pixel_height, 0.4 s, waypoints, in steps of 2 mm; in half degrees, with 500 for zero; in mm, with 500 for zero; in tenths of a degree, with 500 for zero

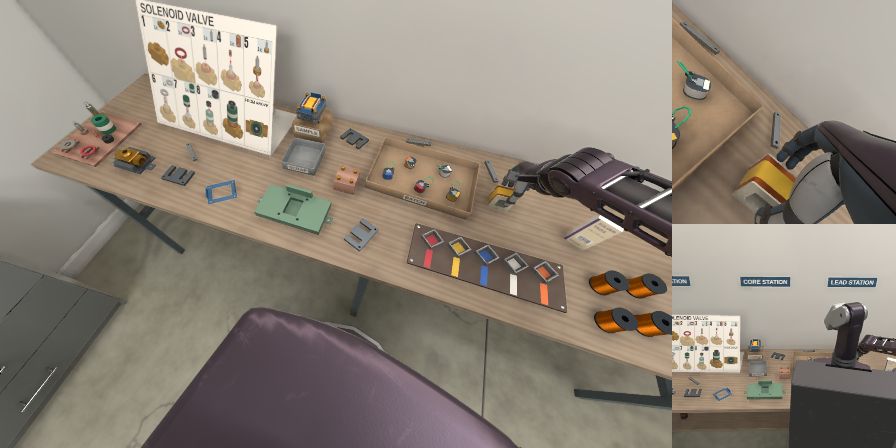R 406 485 362, 0 100 0, 35 0 94, 48, tips 13 9 105, 20 69 106, 5 69 105, -9 34 56, -18 33 50. Base. Camera 1232, 0 87 50, 100 0 0

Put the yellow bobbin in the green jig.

R507191373500500500491t500505500i500496500m500495501r500500500l501500501
